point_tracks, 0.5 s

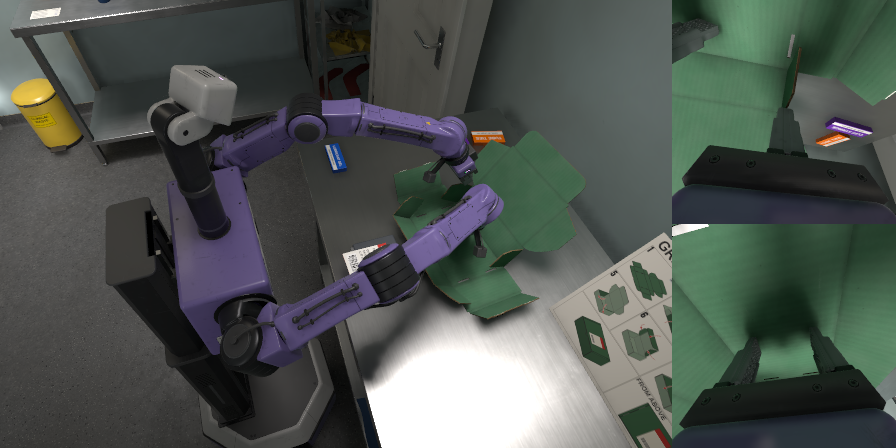R 316 37 1186, -7 39 92, -94 30 -19, 70. L 360 -124 1209, 45 40 80, -36 -74 58, 0. Base. Camera 1891, -2 -61 -80
0: (467.1, 219.1, 1.076)
1: (466.3, 231.7, 1.195)
2: (437.0, 241.7, 1.178)
10: (455.4, 155.1, 1.113)
11: (463.5, 175.6, 1.214)
12: (467.4, 180.5, 1.203)
base: (0.000, 0.000, 0.000)

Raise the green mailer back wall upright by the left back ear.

0: (466.0, 222.3, 1.088)
1: (465.3, 234.6, 1.206)
2: (436.2, 244.5, 1.189)
10: (447.7, 160.5, 1.116)
11: (451.6, 183.4, 1.220)
12: (455.3, 188.4, 1.208)
